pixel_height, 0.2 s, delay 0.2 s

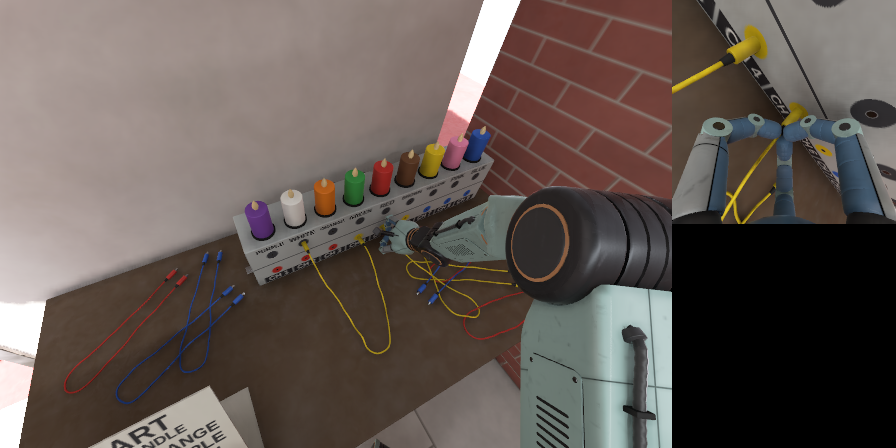R 158 663 497, -27 72 64, 65 -36 67, 5, tips 0 -12 131, 7 4 129, -9 6 131. Base. Head 30 51. Camera 714, 0 78 63, 100 0 0

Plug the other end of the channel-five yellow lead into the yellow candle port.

R393235071500500500520t500491501i511507504m492504502 B500500500
